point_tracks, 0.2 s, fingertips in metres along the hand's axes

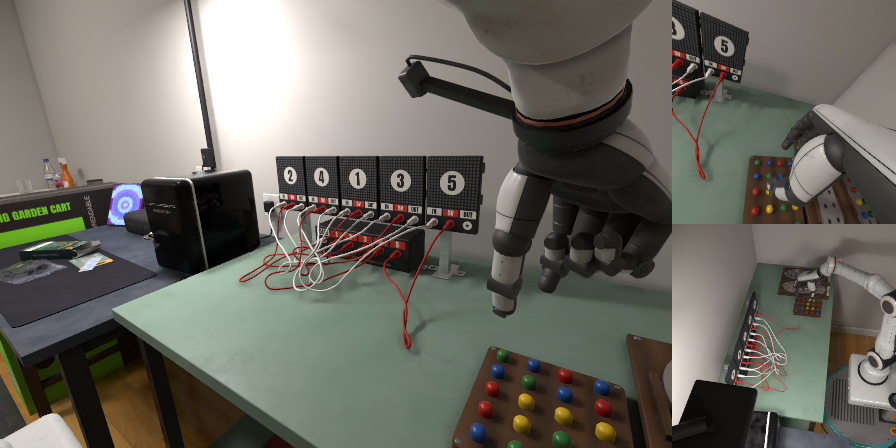R 211 69 353, -3 91 42, 87 -19 46, 37, tips 21 26 176, 21 107 178, 9 62 106, -14 57 94, -30 55 84. Base. Camera 1097, -6 -96 -28
0: (564.4, 180.6, 0.303)
1: (512.3, 293.7, 0.340)
2: (543.2, 279.2, 0.367)
3 thumb: (0.021, 0.026, 0.176)
4 index: (0.021, 0.107, 0.178)
5 middle: (0.009, 0.062, 0.106)
6 ring: (-0.014, 0.057, 0.094)
7 little: (-0.030, 0.055, 0.084)
base: (0.000, 0.000, 0.000)

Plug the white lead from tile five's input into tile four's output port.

done
